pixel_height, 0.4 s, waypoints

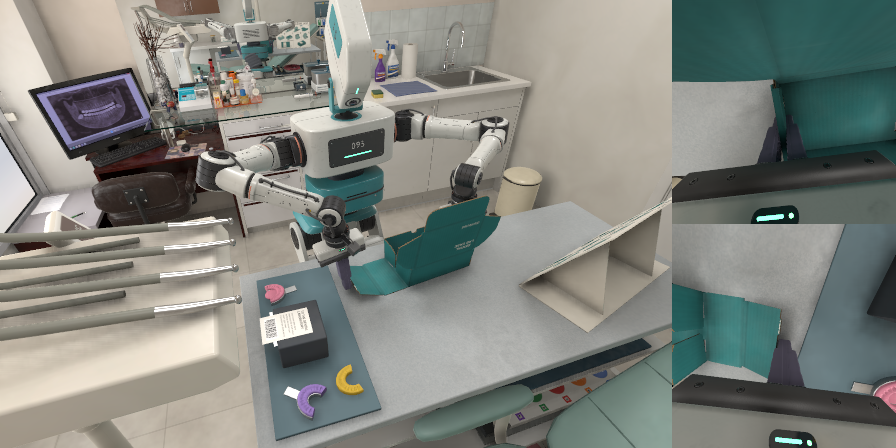R -1 725 730, 11 99 5, -92 12 -38, 0. L 342 727 869, 0 100 -1, -92 0 -38, 9. Base. Camera 742, -3 58 82, 100 4 0

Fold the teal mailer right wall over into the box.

R350274045509500477540 L453249012500500501491 B500500500
